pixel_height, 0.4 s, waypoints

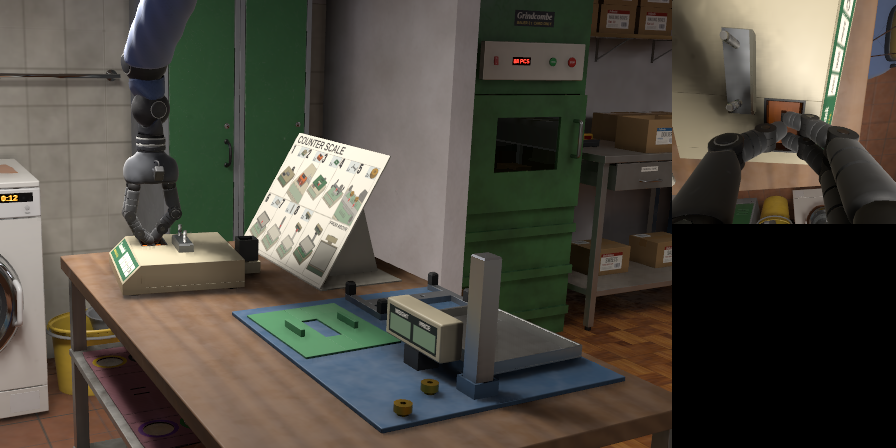R -373 415 1764, 0 100 0, -94 -1 -35, 0, tips 0 -7 175, 15 8 177, -15 8 177. Base. Camera 493, 1 21 98, 100 -3 0

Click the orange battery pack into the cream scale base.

R151233077500500500553t500463505i500537503m500536504 B500500500
